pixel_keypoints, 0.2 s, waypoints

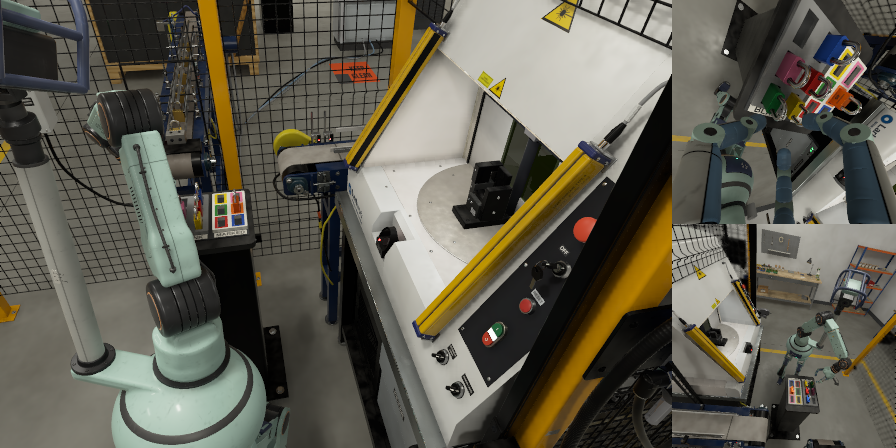R -497 -81 1311, 39 65 66, 90 -43 -11, 47, tips 0 -31 146, 28 16 146, -27 16 146. Base. Camera 929, 2 -77 -64

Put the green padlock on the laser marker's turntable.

R304414502323465502340452502t500503500i498499500m502499500 B500500500
